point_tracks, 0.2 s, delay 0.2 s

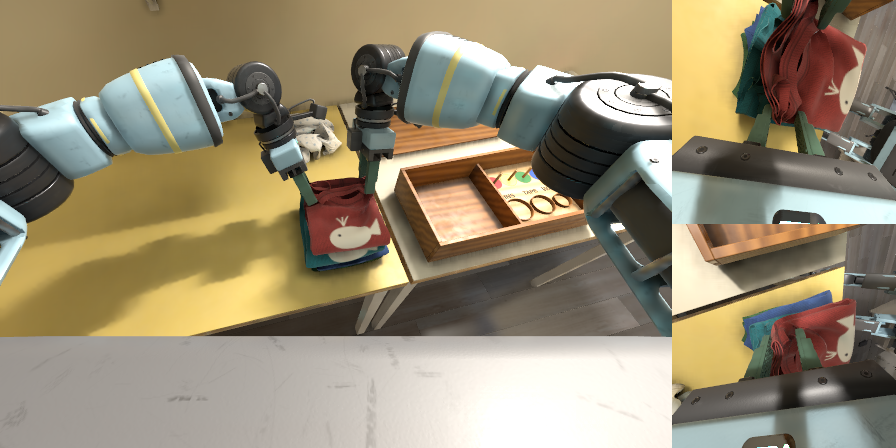R 65 -87 540, -3 81 59, 23 58 -78, 32. L -56 -63 520, 34 70 62, 23 58 -78, 32. Base. Head 0 58. Camera 514, 0 -53 -85
0: (371.9, 123.9, 0.470)
1: (361.7, 176.9, 0.561)
2: (369.6, 188.0, 0.520)
10: (279.9, 139.6, 0.446)
11: (309.8, 198.9, 0.500)
12: (306.1, 186.6, 0.541)
base: (0.000, 0.000, 0.000)
head: (0.000, 1.012)

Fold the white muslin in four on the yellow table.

0: (370.6, 122.8, 0.471)
1: (358.1, 169.9, 0.573)
2: (365.4, 183.6, 0.538)
10: (279.4, 138.8, 0.449)
11: (308.0, 194.0, 0.520)
12: (303.9, 179.2, 0.555)
